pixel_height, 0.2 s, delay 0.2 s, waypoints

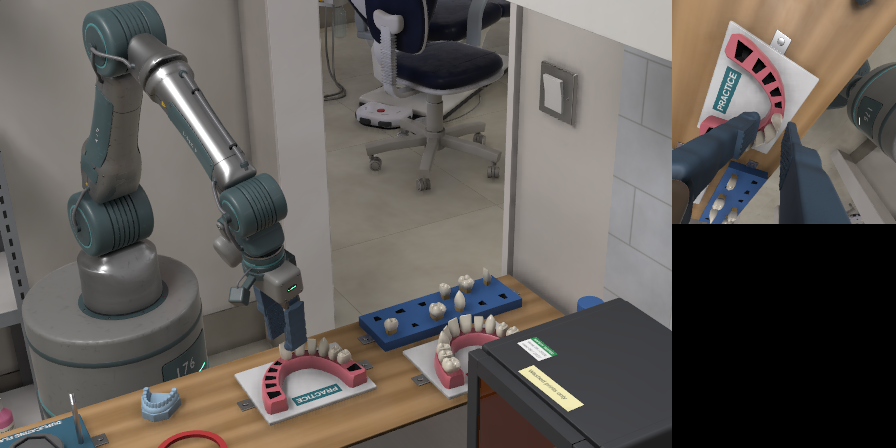R -129 886 1366, 7 98 18, -65 -9 75, 31. Camera 958, -2 46 89, 100 4 0

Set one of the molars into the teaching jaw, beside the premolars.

R309313082476507485500
